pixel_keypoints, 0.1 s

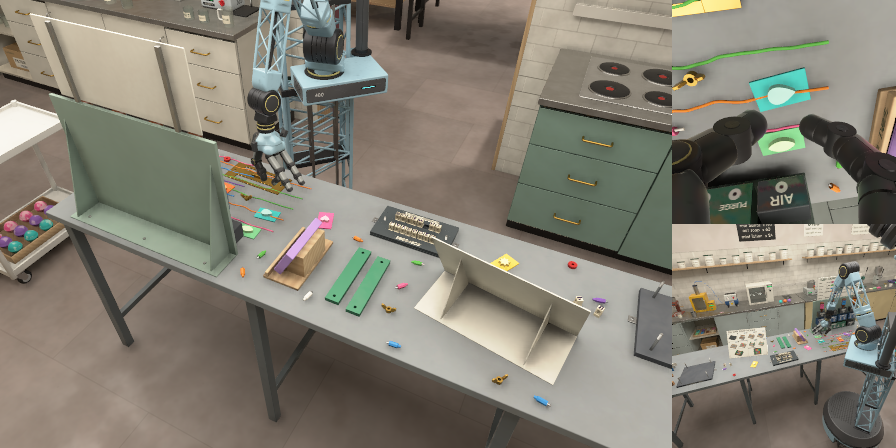R -234 -163 1763, -1 85 53, 79 34 -52, 26, tips 0 -26 176, 30 125 157, 0 23 178, -30 124 157. Base. Camera 1192, -1 -75 -66

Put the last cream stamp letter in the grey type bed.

R424381503420425503432431502t500499500i500499500m500500500r500500500 B500500500
